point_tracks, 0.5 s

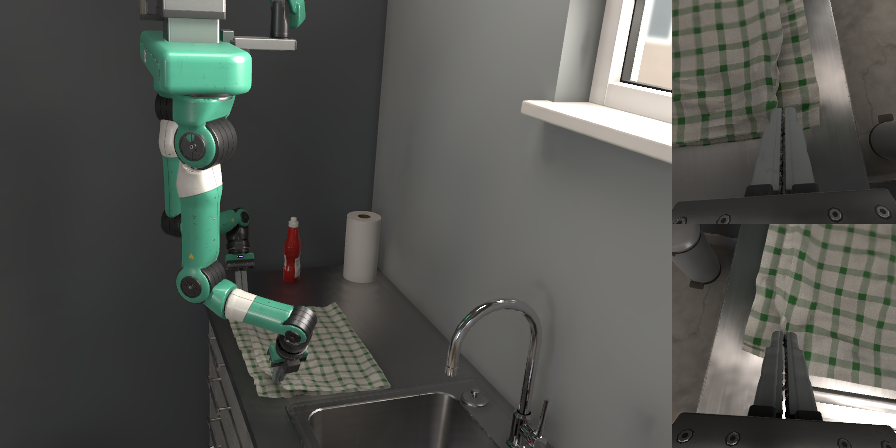R -136 358 1623, -24 61 75, 92 -11 39, 2. L -268 223 1991, 11 97 -21, -97 6 -26, 2. Base. Camera 927, 6 -94 -33
0: (287.0, 351.3, 1.533)
1: (272.7, 376.3, 1.619)
2: (281.7, 374.5, 1.627)
10: (238.7, 259.4, 2.016)
11: (238.3, 300.6, 1.988)
12: (245.9, 300.0, 1.993)
base: (0.000, 0.000, 0.000)

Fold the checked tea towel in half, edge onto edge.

0: (278.0, 369.6, 1.531)
1: (256.7, 388.7, 1.617)
2: (269.4, 385.7, 1.632)
10: (230.1, 271.1, 2.032)
11: (225.6, 310.9, 1.985)
12: (235.7, 310.7, 1.990)
